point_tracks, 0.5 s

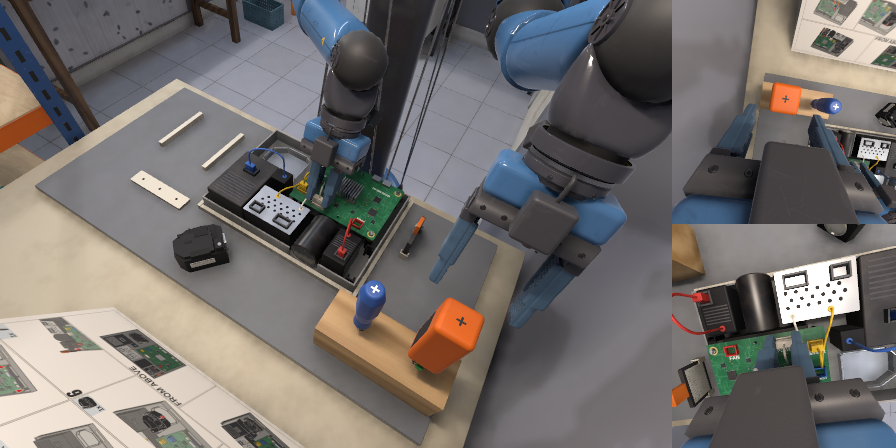R -27 -50 614, -26 76 59, -85 -47 23, 21. L 138 61 341, -29 79 54, -85 -47 23, 70. Camera 564, 9 -56 -82
0: (338.3, 130.2, 0.543)
1: (329.7, 199.4, 0.609)
2: (309.7, 188.7, 0.618)
10: (558.0, 179.7, 0.276)
11: (435.9, 263.3, 0.351)
12: (524.8, 311.7, 0.331)

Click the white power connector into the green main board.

0: (338.3, 129.9, 0.542)
1: (324.8, 196.2, 0.611)
2: (315.0, 191.0, 0.616)
10: (558.9, 181.1, 0.276)
11: (436.5, 264.4, 0.351)
12: (525.5, 313.0, 0.330)
